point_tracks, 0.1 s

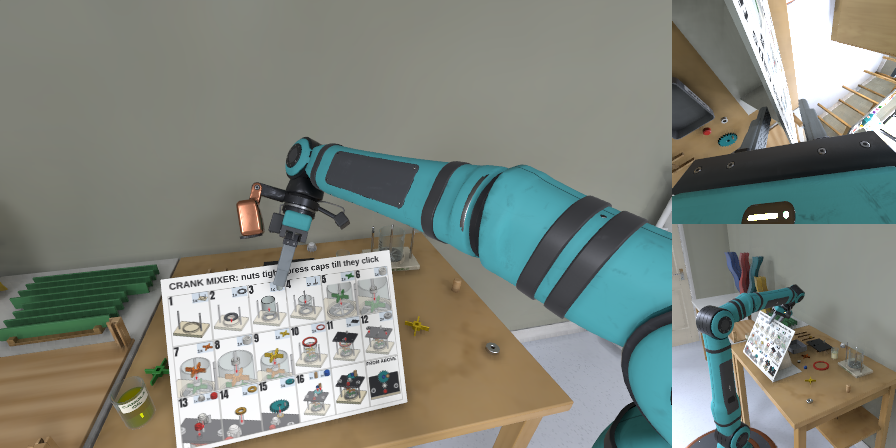R -103 100 561, -26 96 -10, 18 -5 -98, 40. Base. Camera 1393, -1 -88 -47
0: (296.9, 214.7, 0.573)
1: (279.3, 274.7, 0.591)
2: (279.4, 278.6, 0.532)
base: (0.000, 0.000, 0.000)

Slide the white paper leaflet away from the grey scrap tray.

0: (296.5, 214.8, 0.574)
1: (279.0, 275.9, 0.573)
2: (279.0, 277.3, 0.551)
